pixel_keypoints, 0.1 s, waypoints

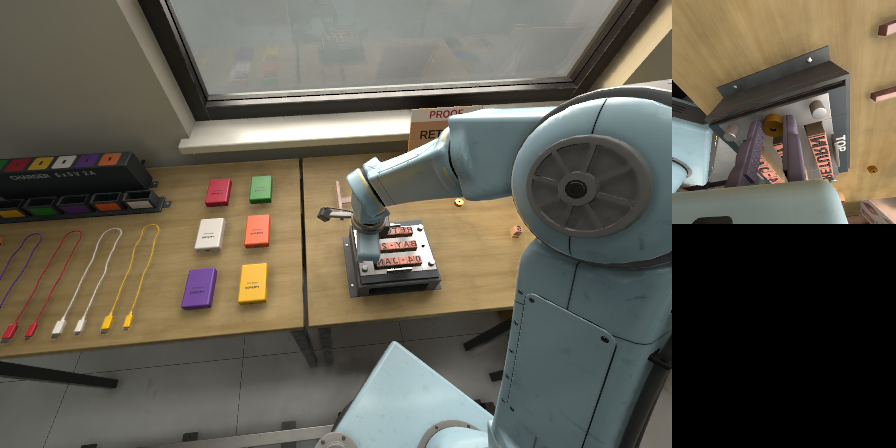R 65 46 630, 0 56 83, 2 -83 56, 22. Base. Camera 628, 0 -57 -82

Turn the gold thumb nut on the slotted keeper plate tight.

R534483499526537505532520493 B500500500
